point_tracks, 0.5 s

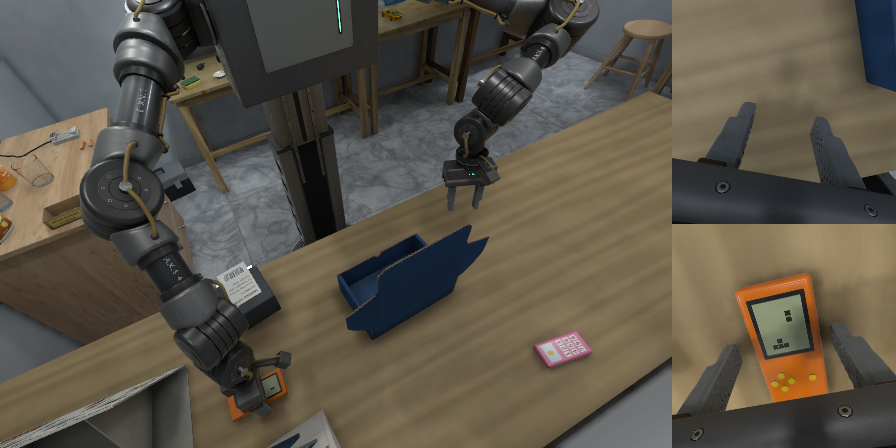R -165 356 700, 11 64 76, 42 66 -62, 80. L 325 -51 830, 11 75 65, -99 6 10, 50. Base. Camera 762, -11 -64 -76
0: (240.2, 371.8, 0.609)
1: (252.3, 366.3, 0.731)
2: (265.1, 411.9, 0.669)
10: (469.2, 162.4, 0.752)
11: (447.7, 204.2, 0.833)
12: (476.2, 202.3, 0.826)
base: (0.000, 0.000, 0.000)

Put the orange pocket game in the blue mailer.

0: (241.5, 372.7, 0.614)
1: (253.5, 367.5, 0.736)
2: (266.2, 412.8, 0.673)
10: (469.1, 162.3, 0.752)
11: (447.7, 204.2, 0.833)
12: (476.1, 202.2, 0.826)
